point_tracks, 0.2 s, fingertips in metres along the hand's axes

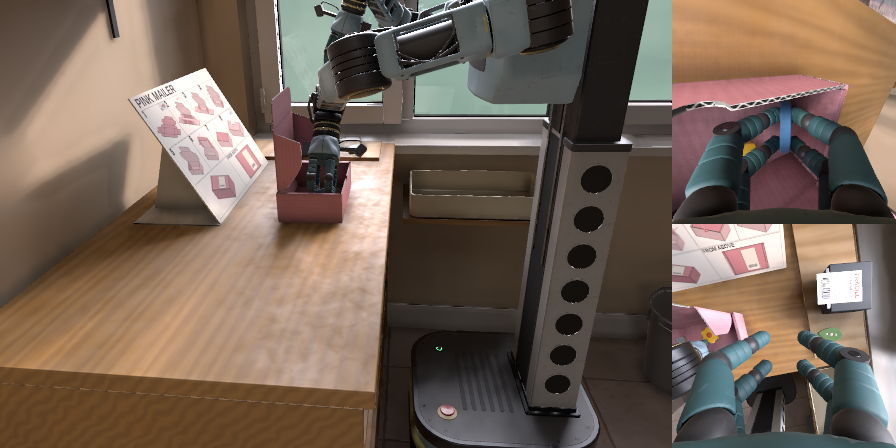R 2 -388 1270, -27 83 48, 31 -40 86, 28, tips 19 -22 131, 19 22 131, -19 22 131, -19 -22 131. L -33 -55 1102, -8 98 -16, -8 -17 -98, 4, tips 19 11 129, 19 -9 130, -19 -9 131, -19 11 130. Base. Camera 1181, -3 -91 -41
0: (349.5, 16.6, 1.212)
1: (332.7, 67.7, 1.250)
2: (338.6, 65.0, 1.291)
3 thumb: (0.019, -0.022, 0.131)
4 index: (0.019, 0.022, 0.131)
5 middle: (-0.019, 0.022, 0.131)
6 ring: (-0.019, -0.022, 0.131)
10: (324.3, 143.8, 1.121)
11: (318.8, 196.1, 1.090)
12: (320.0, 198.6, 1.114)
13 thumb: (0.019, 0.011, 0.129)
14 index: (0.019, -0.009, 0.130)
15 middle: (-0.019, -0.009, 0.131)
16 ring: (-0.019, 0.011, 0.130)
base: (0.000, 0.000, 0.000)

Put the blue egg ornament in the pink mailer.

0: (349.4, 16.7, 1.213)
1: (332.7, 67.8, 1.250)
2: (338.5, 65.1, 1.291)
5 middle: (-0.019, 0.023, 0.131)
10: (324.5, 146.1, 1.122)
11: (319.1, 198.5, 1.092)
12: (320.1, 200.6, 1.112)
13 thumb: (0.019, -0.001, 0.124)
14 index: (0.019, 0.011, 0.120)
15 middle: (-0.019, 0.011, 0.120)
16 ring: (-0.019, -0.010, 0.119)
